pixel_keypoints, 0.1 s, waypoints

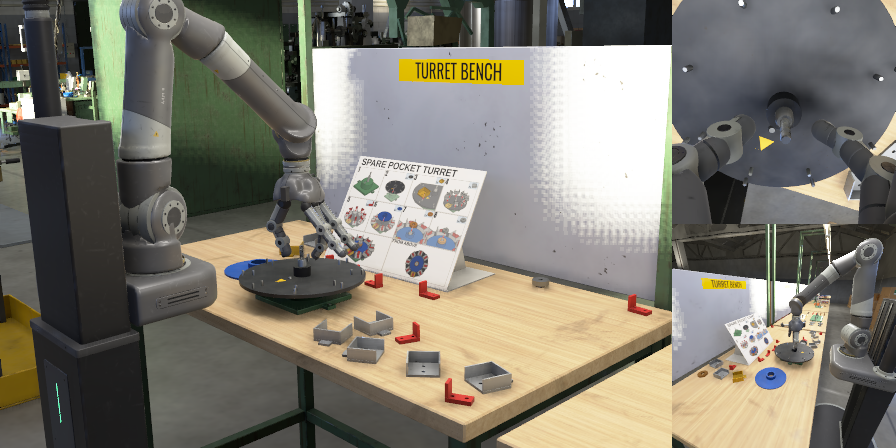R -80 56 1814, 4 98 20, 89 5 -45, 53, tips 0 -39 176, 30 119 162, 0 37 178, -30 120 162. Base. Camera 1450, -3 -97 -23

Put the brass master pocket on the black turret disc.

R461457499449533501479536499t500500500i500503497m500501500r500503497 B500500501
